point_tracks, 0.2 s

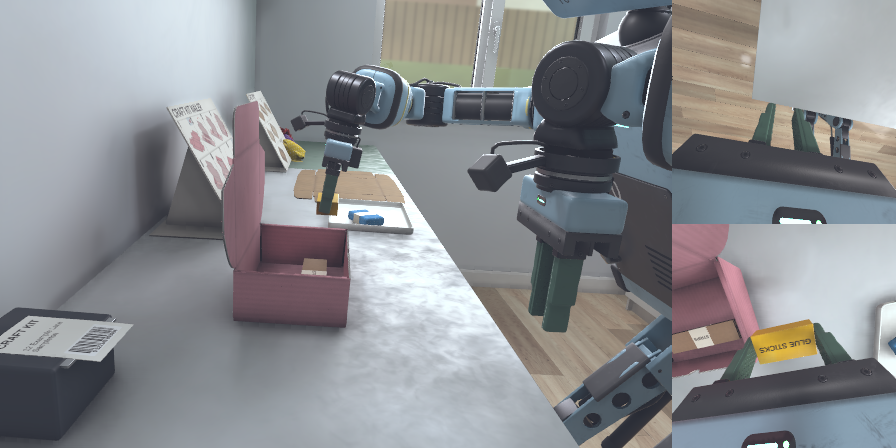R -19 -44 1019, -23 94 27, 1 -27 96, 74. L 203 83 505, -6 96 27, -1 -27 96, 24. Base. Camera 343, 6 -96 -27
0: (339.1, 139.1, 0.987)
1: (324.2, 206.0, 0.974)
2: (325.7, 194.6, 1.064)
10: (569.7, 186.2, 0.473)
11: (538.4, 300.1, 0.526)
12: (557.0, 319.9, 0.483)
base: (0.000, 0.000, 0.000)

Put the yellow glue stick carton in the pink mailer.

0: (322.3, 140.5, 0.940)
1: (306.1, 209.9, 0.932)
2: (308.8, 199.1, 1.012)
10: (569.9, 186.3, 0.473)
11: (538.5, 300.1, 0.526)
12: (557.1, 320.0, 0.483)
